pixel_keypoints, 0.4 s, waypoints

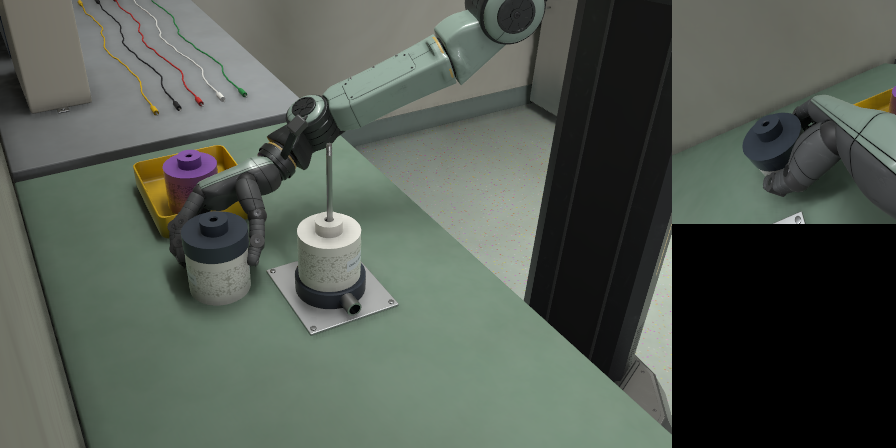R -172 43 1078, -5 93 -36, -100 -3 6, 83, tips 20 5 149, 27 106 150, 5 108 149, -16 111 145. Camera 1516, 0 -83 -56

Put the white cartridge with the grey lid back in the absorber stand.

R390431500410544501353540500t500521499i500488500m500494500r500491500
